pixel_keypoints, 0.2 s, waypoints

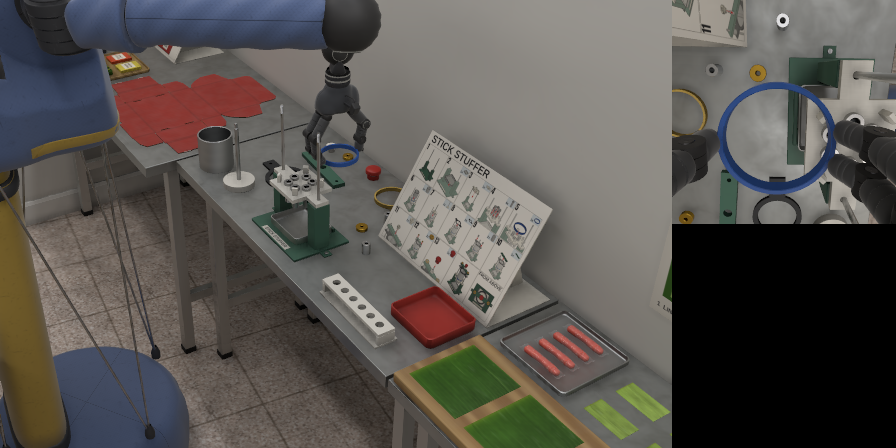R 1 -181 2259, -1 84 54, -87 26 -42, 90, tips 0 -63 176, 15 49 178, -15 48 178. Base. Camera 1330, 1 -83 -56

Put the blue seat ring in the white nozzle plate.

R479327499494385500463401498t500510501i500490499m500493500 B500500500
